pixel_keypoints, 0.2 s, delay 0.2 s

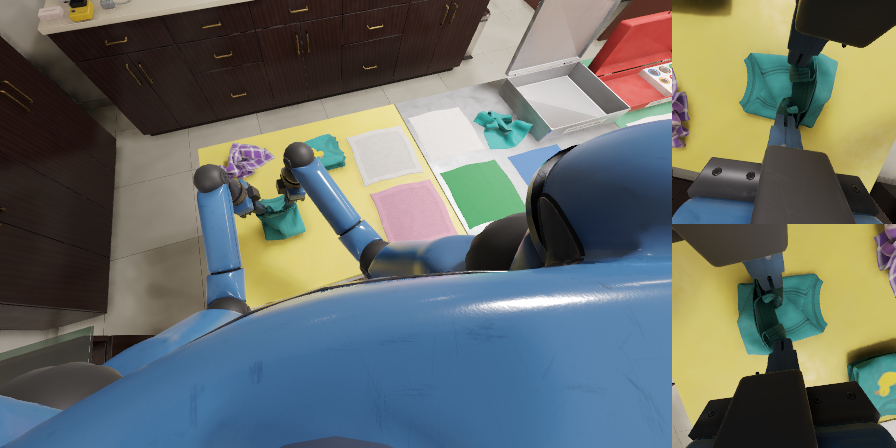R -152 -77 811, -27 39 88, -33 -90 30, 2. L -244 -48 798, 22 25 94, 34 89 -31, 3. Base. Camera 1647, 0 -40 -91

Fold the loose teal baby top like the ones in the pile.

R454421559453462542450450549 L402442560425472544423464547 B500500500
